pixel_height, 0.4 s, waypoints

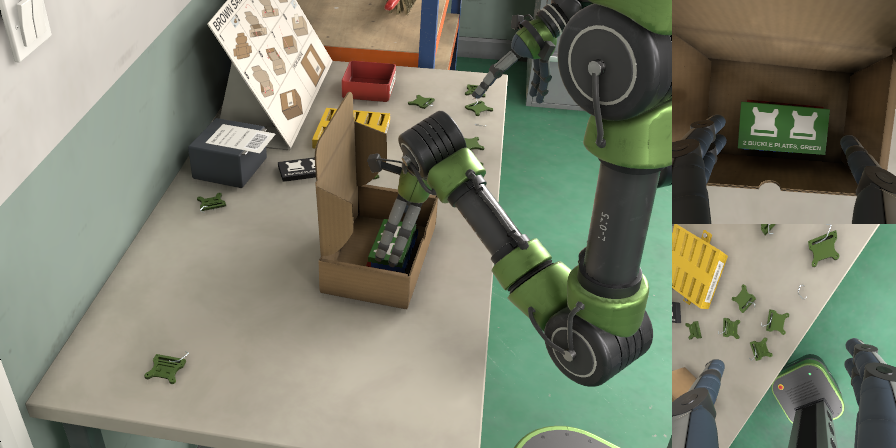R 332 736 1414, -30 95 5, 87 25 42, 126, tips 0 -75 145, 12 74 147, -12 74 147. L 95 808 1068, -25 97 8, 29 0 96, 126, tips 0 72 145, 12 -71 147, -12 -71 146. Base. Camera 868, -1 60 80, 100 1 0

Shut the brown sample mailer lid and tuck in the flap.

R509091132499499500500t500500500i500499501 L421211130499502472501t500499500i500499500m500500500 B500500500
